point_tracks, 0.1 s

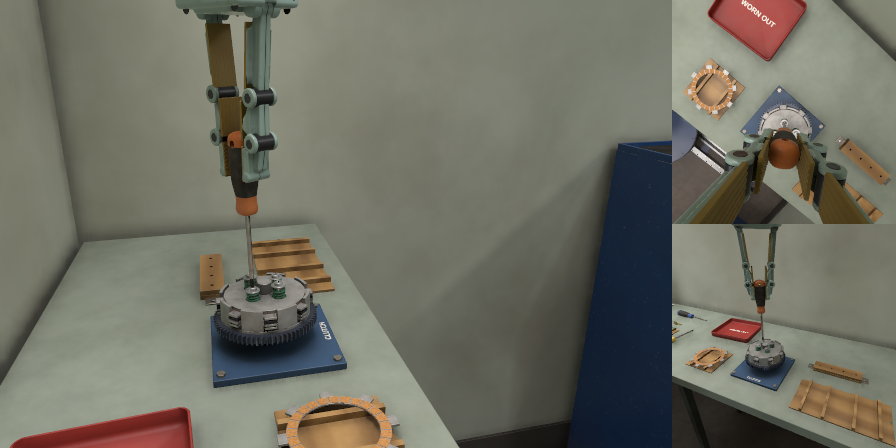R -109 -79 630, 0 95 32, -73 -22 65, 31. Base. Camera 395, 0 -95 -32
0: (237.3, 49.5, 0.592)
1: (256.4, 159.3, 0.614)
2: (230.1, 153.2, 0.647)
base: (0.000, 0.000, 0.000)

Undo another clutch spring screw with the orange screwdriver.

0: (238.2, 52.3, 0.593)
1: (259.9, 160.1, 0.623)
2: (229.9, 157.4, 0.639)
